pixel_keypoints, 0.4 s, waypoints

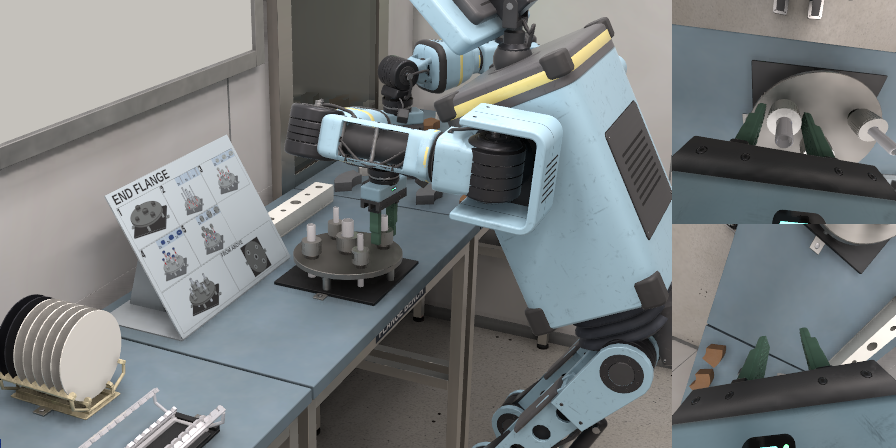R 138 -141 2333, 0 93 37, -95 11 -29, 44. L 101 21 2157, 1 93 37, -56 31 -77, 49. Base. Camera 908, -1 -93 -37

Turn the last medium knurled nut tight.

R560331500 L547434500550523498543505502 B500500500
